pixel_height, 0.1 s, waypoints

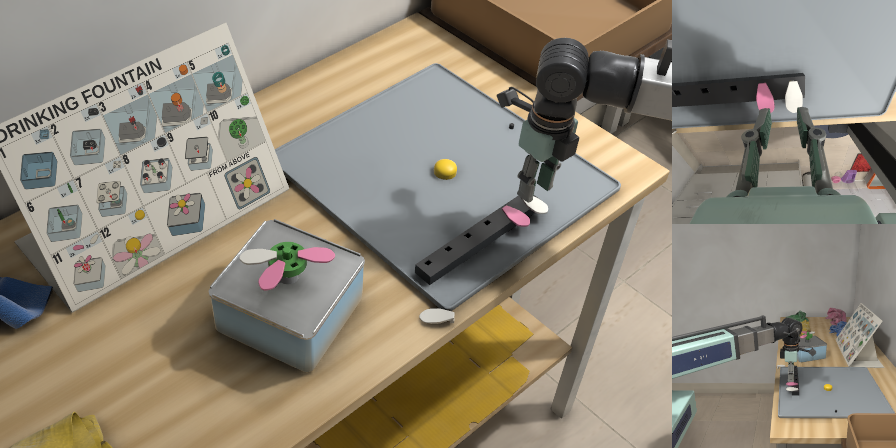R 326 1024 1063, -1 100 -1, 79 1 61, 33. Base. Camera 1109, 0 72 69, 100 0 0

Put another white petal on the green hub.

R541187072501496499500 B500500500
